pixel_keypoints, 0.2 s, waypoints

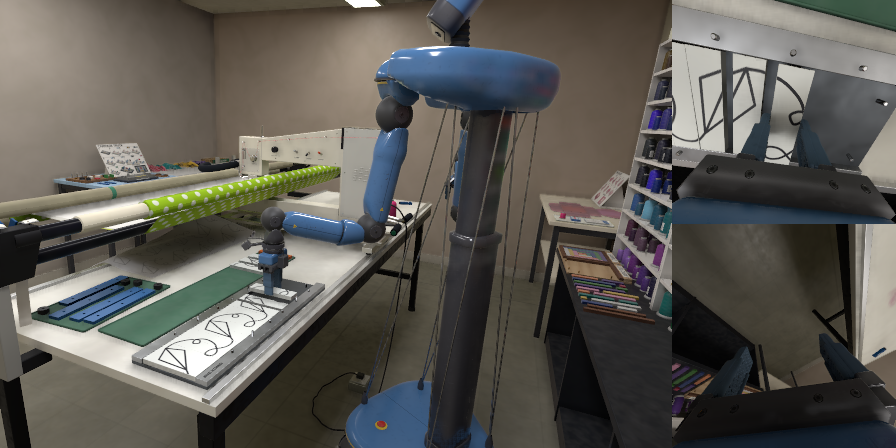R 586 -116 1993, 5 78 63, -73 -40 55, 94. L -198 202 1290, -4 97 25, 39 -21 90, 38. Base. Camera 1422, 5 -97 -25

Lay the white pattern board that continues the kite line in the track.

R622432500 L437541500440591497433599504 B500500500
